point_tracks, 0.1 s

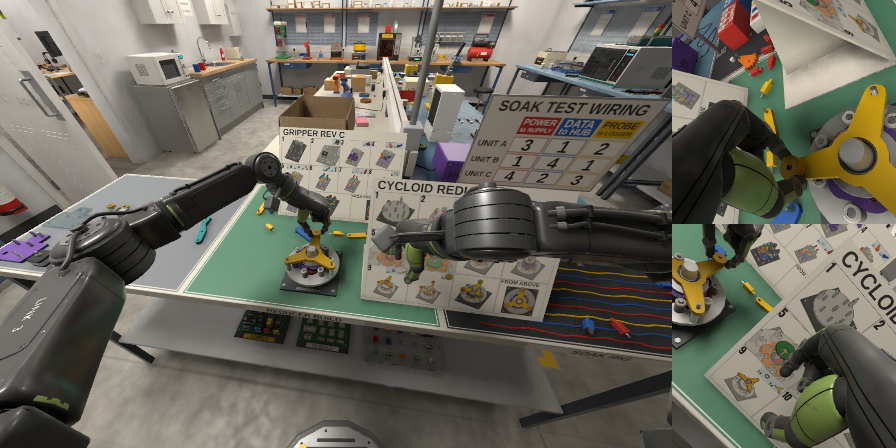R 131 80 434, 0 75 66, -11 -66 74, 25, tips 15 19 124, 15 75 125, 7 44 74, -10 40 66, -21 39 59. L -55 20 626, 1 74 67, -99 11 -12, 9, tips 20 -30 124, 15 -63 125, 7 -45 62, -10 -43 56, -22 -41 51. Base. Head 0 41. Camera 1399, 0 -75 -66
0: (417.7, 217.0, 0.354)
1: (406.7, 274.2, 0.417)
2: (398.8, 255.6, 0.450)
3: (0.015, 0.019, 0.124)
4: (0.015, 0.075, 0.125)
5: (0.007, 0.044, 0.074)
6: (-0.010, 0.040, 0.066)
7: (-0.021, 0.039, 0.059)
10: (312.3, 194.7, 0.546)
11: (310.3, 230.8, 0.625)
12: (320.6, 229.6, 0.628)
13: (0.020, -0.030, 0.124)
14: (0.015, -0.063, 0.125)
15: (0.007, -0.045, 0.062)
16: (-0.010, -0.043, 0.056)
17: (-0.022, -0.041, 0.051)
base: (0.000, 0.000, 0.000)
head: (0.001, 0.721)

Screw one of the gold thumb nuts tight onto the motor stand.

0: (417.7, 217.0, 0.354)
1: (406.7, 274.2, 0.417)
2: (398.8, 255.7, 0.450)
3: (0.015, 0.020, 0.124)
4: (0.015, 0.075, 0.126)
5: (0.007, 0.044, 0.073)
10: (312.6, 194.8, 0.546)
11: (312.2, 230.7, 0.625)
12: (319.3, 229.9, 0.627)
13: (0.015, -0.068, 0.105)
14: (0.023, -0.023, 0.103)
16: (-0.010, -0.043, 0.055)
17: (-0.021, -0.041, 0.051)
head: (0.003, 0.720)
